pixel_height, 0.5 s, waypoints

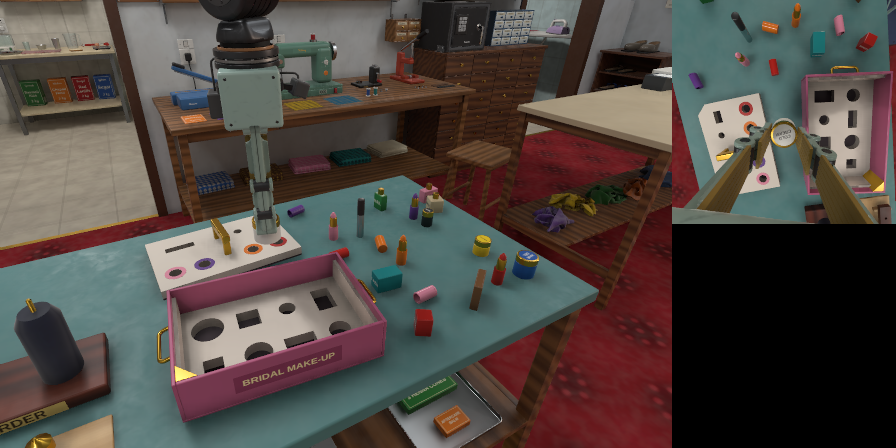R -123 326 599, 1 100 1, 20 1 -98, 46. Camera 478, 0 50 86, 100 0 0

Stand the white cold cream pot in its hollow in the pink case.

R213250146498485501492
